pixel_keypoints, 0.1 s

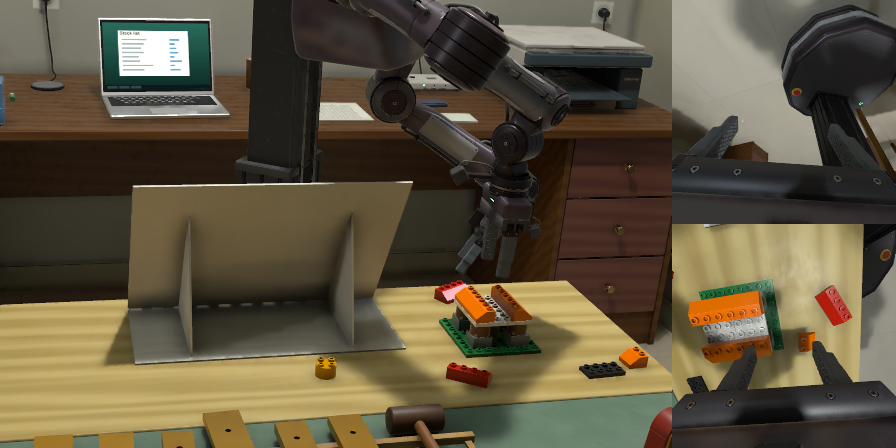R 266 62 1706, -12 94 33, -18 -34 92, 68. L 281 80 2249, -56 78 28, -16 23 -96, 110. Base. Camera 1472, 6 -94 -34

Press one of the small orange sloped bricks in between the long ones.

R671458519666566531657550509 L658489500624565500627541500 B500500500
